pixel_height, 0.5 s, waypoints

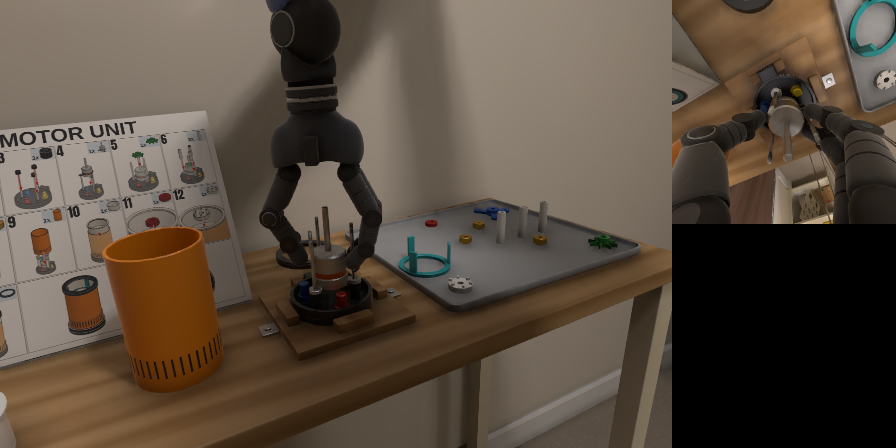R -27 217 527, 1 100 0, 100 -1 -10, 49, tips 0 -36 176, 15 36 178, -15 35 178. Base. Camera 307, -2 32 95, 100 7 0

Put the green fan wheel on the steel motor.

R323228120500500500503t500500500i500502500m500502500 B500500500
